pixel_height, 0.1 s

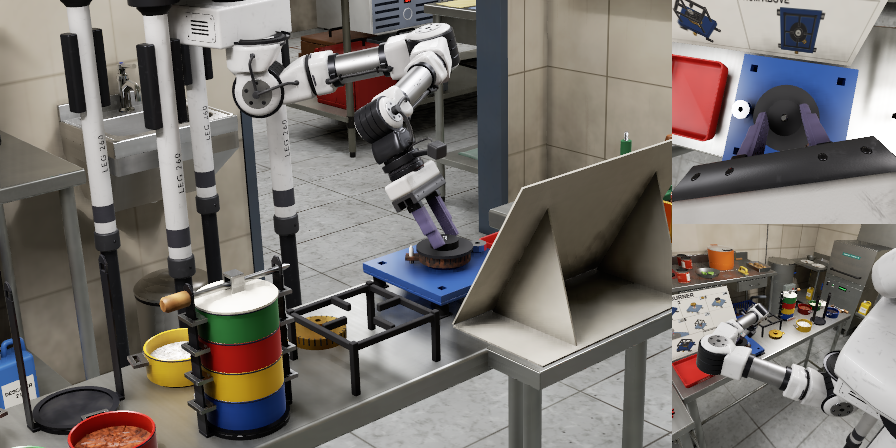R 145 665 1771, 45 85 -27, -50 -1 -86, 44. Camera 760, -2 34 94, 100 5 0

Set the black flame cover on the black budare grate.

R442225112500500500490
